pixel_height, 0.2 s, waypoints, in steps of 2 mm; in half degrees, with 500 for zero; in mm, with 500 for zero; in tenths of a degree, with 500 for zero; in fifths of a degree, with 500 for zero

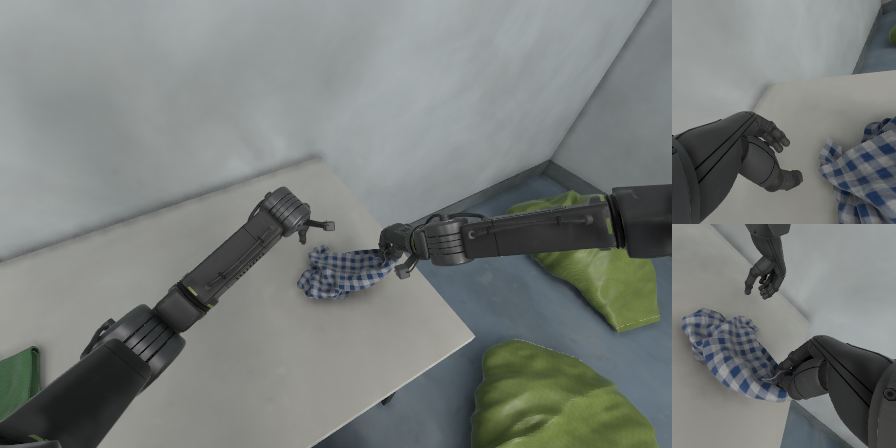R 116 553 387, -4 100 6, -48 -7 87, 0, tips 13 45 99, 19 49 106, 3 45 105, -11 41 102, -24 42 92. L -77 566 466, 0 100 0, -1 0 -100, 35, tips 13 -16 105, 17 -64 106, 3 -64 105, -11 -64 102, -23 -66 92. Base. Head 0 49. Camera 1459, 0 75 66, 100 0 0

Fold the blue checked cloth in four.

R391256454500497500500t501502499i498488496m501497499r500500500l500500500 L308233443500499500502t500501500i500500500r500500500l500500500 B500500500
